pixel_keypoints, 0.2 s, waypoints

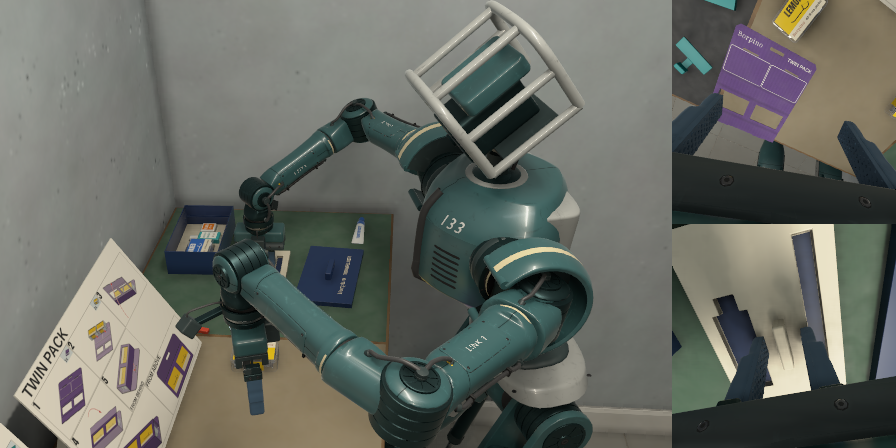R -172 109 1765, 2 84 54, 100 1 -5, 32. L -126 233 1134, 2 84 54, -19 -52 83, 110. Base. Camera 1061, -2 -84 -54

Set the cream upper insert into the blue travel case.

R423504500423567500430568500
